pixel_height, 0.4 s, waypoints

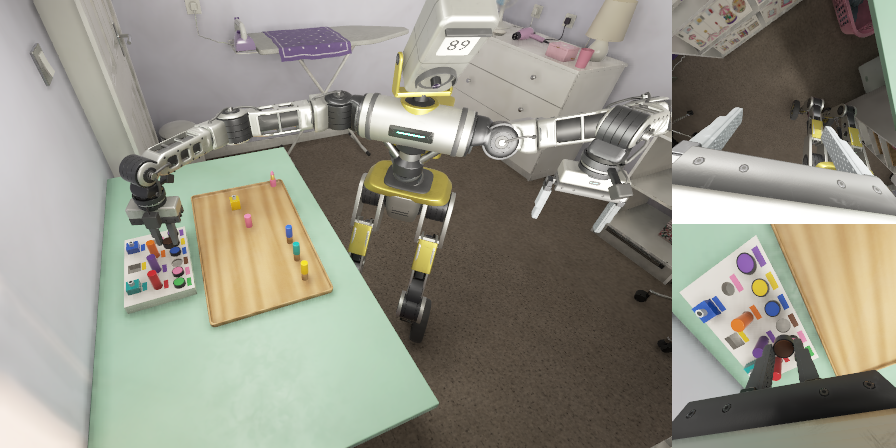R -414 657 657, 0 100 0, 99 0 12, 27. L 501 484 570, 0 100 0, -94 0 34, 110. Base. Camera 781, 2 67 74, 100 -3 0

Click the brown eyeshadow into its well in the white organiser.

R168242109500500500474 L566218297 B500500500
